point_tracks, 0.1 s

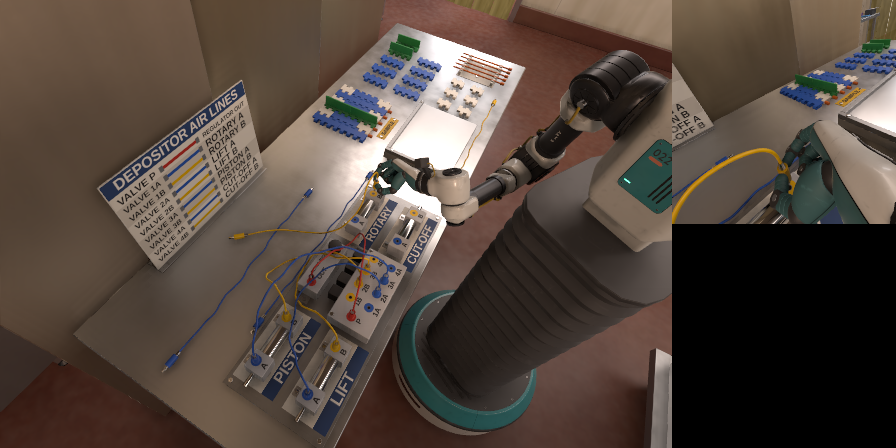R 103 -106 1020, -79 39 47, -8 -83 56, 3, tips 18 33 106, 19 58 108, 7 45 63, -10 43 56, -22 42 51. Base. Camera 1688, 7 -58 -81
0: (412.0, 163.2, 0.964)
1: (373.4, 187.1, 1.014)
2: (372.2, 180.6, 1.026)
3: (0.018, 0.033, 0.106)
4: (0.019, 0.058, 0.108)
5: (0.007, 0.045, 0.063)
6: (-0.010, 0.043, 0.056)
7: (-0.022, 0.042, 0.051)
base: (0.000, 0.000, 0.000)

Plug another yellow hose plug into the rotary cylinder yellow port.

0: (411.2, 165.3, 0.968)
1: (372.9, 188.7, 1.020)
2: (371.9, 183.0, 1.031)
3: (0.018, 0.037, 0.105)
4: (0.019, 0.054, 0.106)
5: (0.007, 0.044, 0.064)
